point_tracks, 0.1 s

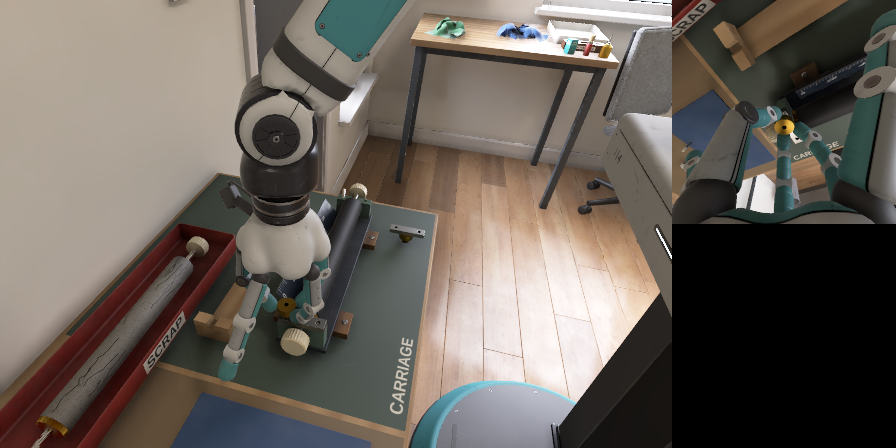R -64 102 535, -4 79 62, 99 12 -8, 22, tips 0 -19 147, 112 -36 130, 11 16 148, -12 15 147, -113 -37 129. Base. Camera 495, 4 -79 -61
0: (281.7, 229.9, 0.461)
1: (269.0, 300.7, 0.536)
2: (301.5, 305.0, 0.533)
3: (0.000, -0.019, 0.147)
4: (0.112, -0.036, 0.130)
5: (0.011, 0.016, 0.148)
6: (-0.012, 0.015, 0.147)
7: (-0.113, -0.037, 0.129)
base: (0.000, 0.000, 0.000)

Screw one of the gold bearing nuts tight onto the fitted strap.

0: (281.7, 229.5, 0.461)
1: (275.3, 300.8, 0.537)
2: (294.6, 304.6, 0.533)
3: (0.000, -0.013, 0.142)
4: (0.107, -0.035, 0.134)
5: (0.007, 0.009, 0.143)
6: (-0.007, 0.009, 0.143)
7: (-0.108, -0.035, 0.134)
